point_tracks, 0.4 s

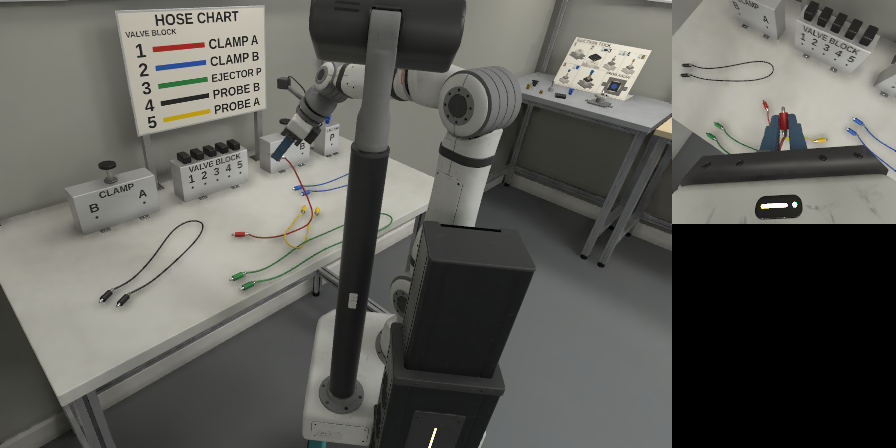R -139 -171 1058, -61 60 52, 19 -52 83, 12. Base. Camera 1513, 7 -84 -54
0: (306.2, 116.2, 0.996)
1: (275.7, 154.9, 1.045)
2: (279.5, 149.8, 1.071)
base: (0.000, 0.000, 0.000)

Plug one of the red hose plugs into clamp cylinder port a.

0: (321.7, 71.4, 0.927)
1: (289.7, 111.2, 0.994)
2: (293.8, 108.8, 1.009)
